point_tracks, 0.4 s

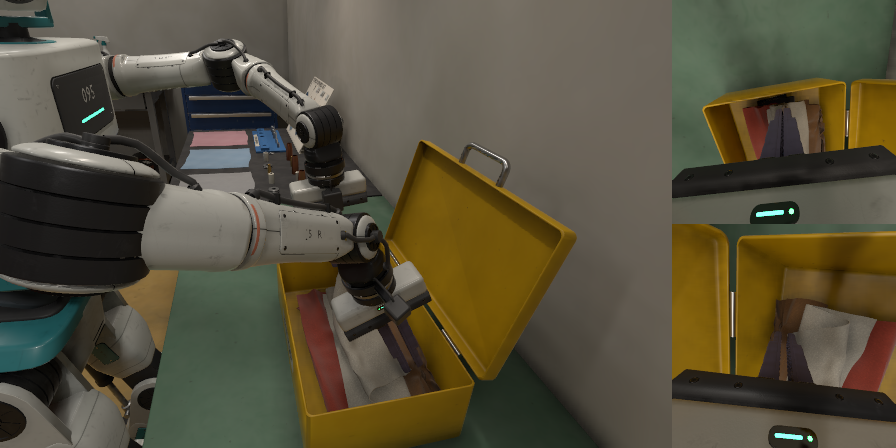R 117 216 619, 39 77 51, -89 45 0, 10. L 2 67 756, 11 87 48, 97 -21 15, 1. Base. Camera 511, 3 -89 -46
0: (384.1, 309.3, 0.558)
1: (417.0, 354.1, 0.619)
2: (400.0, 362.7, 0.619)
10: (328.7, 202.3, 0.697)
11: (341.3, 256.1, 0.757)
12: (330.7, 258.6, 0.754)
base: (0.000, 0.000, 0.000)

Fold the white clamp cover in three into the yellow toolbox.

0: (384.4, 313.7, 0.553)
1: (417.6, 358.6, 0.614)
2: (400.4, 367.2, 0.614)
10: (332.2, 207.3, 0.700)
11: (345.0, 260.5, 0.760)
12: (334.4, 263.0, 0.757)
